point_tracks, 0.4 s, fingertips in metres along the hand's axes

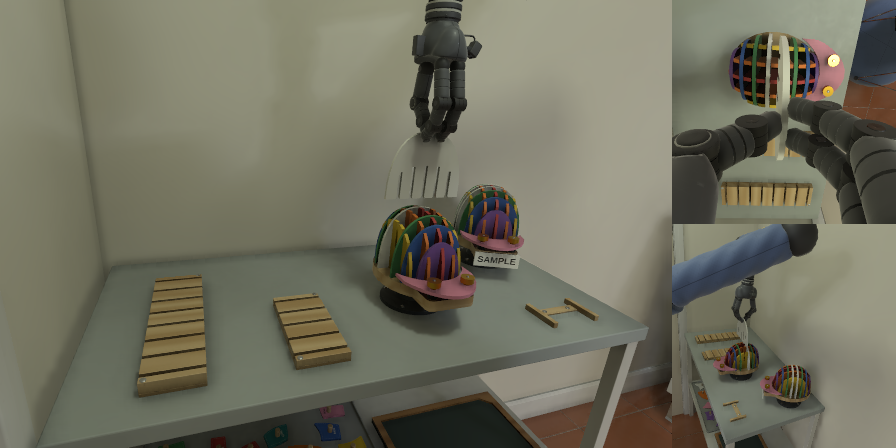R 172 -171 738, -4 96 27, 33 27 -90, 0, tips 0 -12 176, 15 11 177, -15 11 178. Camera 1216, 5 -95 -32
0: (437.5, 57.6, 0.705)
1: (427.2, 128.3, 0.747)
2: (433.2, 128.9, 0.729)
3 thumb: (0.000, -0.012, 0.176)
4 index: (0.015, 0.011, 0.177)
5 middle: (-0.015, 0.011, 0.178)

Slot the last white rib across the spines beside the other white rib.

0: (439.5, 68.7, 0.714)
1: (430.1, 138.1, 0.754)
2: (436.1, 138.8, 0.736)
3 thumb: (0.000, 0.009, 0.165)
4 index: (0.015, -0.005, 0.170)
5 middle: (-0.015, -0.006, 0.170)
